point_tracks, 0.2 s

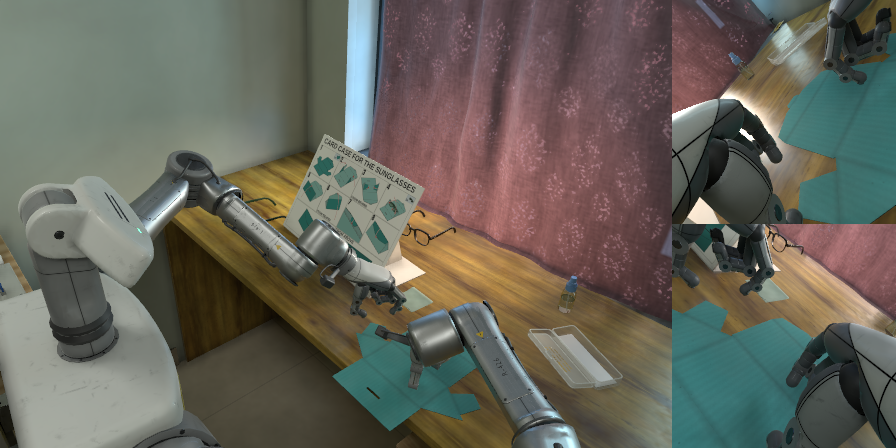R 168 296 1058, -13 81 57, 47 -46 75, 30, tips 14 19 122, 17 83 123, 7 47 80, -11 43 72. L 96 205 1187, 10 85 51, -99 12 -1, 32, tips 14 -17 124, 17 -83 125, 7 -47 80, -11 -43 71. Base. Camera 1565, 2 -86 -51
0: (432.2, 328.3, 0.989)
1: (413.7, 377.8, 1.039)
2: (422.3, 361.2, 1.077)
3: (0.014, 0.019, 0.122)
4: (0.017, 0.083, 0.123)
5: (0.007, 0.047, 0.080)
6: (-0.011, 0.043, 0.072)
10: (373.9, 270.7, 1.125)
11: (366.0, 314.7, 1.186)
12: (388.6, 311.8, 1.187)
13: (0.014, -0.017, 0.124)
14: (0.017, -0.083, 0.125)
15: (0.007, -0.047, 0.080)
16: (-0.011, -0.043, 0.071)
base: (0.000, 0.000, 0.000)

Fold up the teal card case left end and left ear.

0: (431.5, 334.0, 0.997)
1: (413.2, 382.8, 1.047)
2: (421.8, 366.1, 1.085)
3: (0.015, 0.018, 0.122)
5: (0.006, 0.047, 0.080)
6: (-0.011, 0.043, 0.071)
10: (373.4, 274.7, 1.131)
11: (365.6, 318.4, 1.192)
12: (388.2, 315.5, 1.192)
14: (0.017, -0.084, 0.125)
15: (0.007, -0.047, 0.081)
